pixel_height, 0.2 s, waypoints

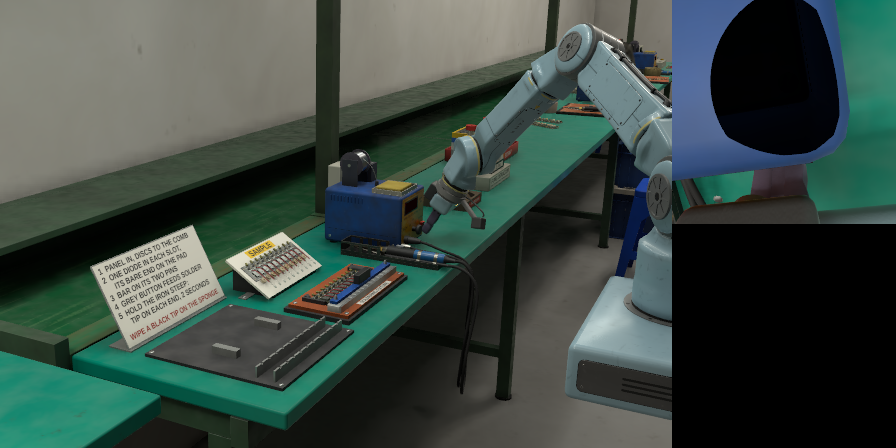R 206 516 1759, -44 87 22, 44 -1 90, 0. Base. Camera 546, 0 28 96, 100 -1 0

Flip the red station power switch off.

R434222041500500500543 B500499500
